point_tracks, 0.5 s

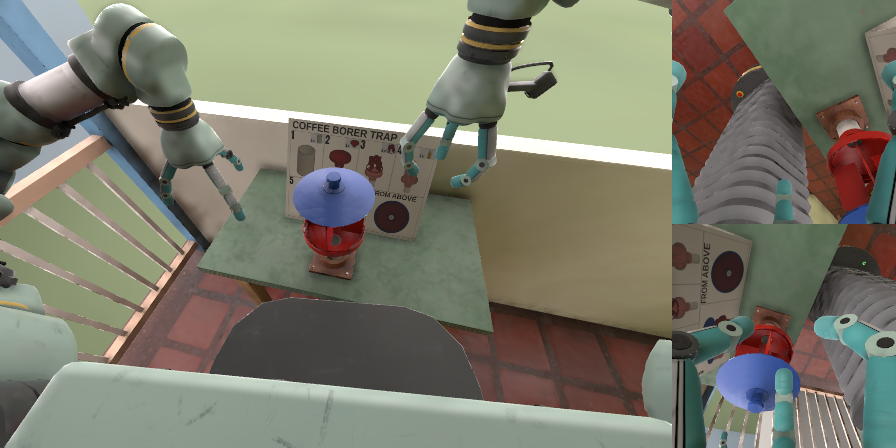R 163 -93 369, 1 61 79, -42 72 -55, 59, tips 0 -37 146, 33 19 146, -32 19 146. L -246 -64 475, -1 64 76, 25 -74 63, 142, tips 0 90 142, 78 -45 142, -78 -45 142. Base. Camera 1398, 0 -61 -79
0: (471.1, 83.1, 0.274)
1: (440.8, 151.3, 0.390)
2: (432.2, 180.3, 0.347)
3: (0.000, -0.037, 0.146)
4: (0.033, 0.019, 0.146)
5: (-0.032, 0.019, 0.146)
10: (188.1, 138.3, 0.384)
11: (236.2, 168.8, 0.526)
12: (190.9, 220.9, 0.425)
13: (0.000, 0.090, 0.142)
14: (0.078, -0.045, 0.142)
15: (-0.078, -0.045, 0.142)
base: (0.000, 0.000, 0.000)

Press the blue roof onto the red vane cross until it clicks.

done
